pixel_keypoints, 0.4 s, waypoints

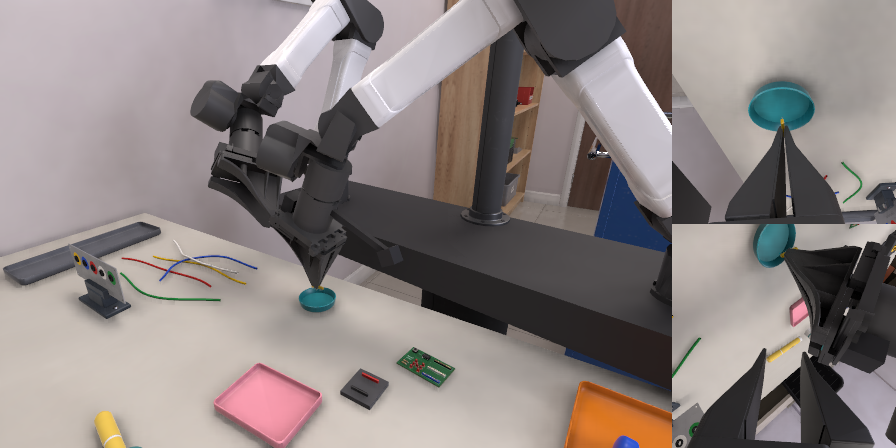R -106 -12 617, 9 87 -49, 51 -46 -73, 30. L -30 89 598, -30 77 56, -56 33 -76, 1. Camera 348, -2 -93 -37

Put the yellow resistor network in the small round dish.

R433400500 L505512513479602515485594508
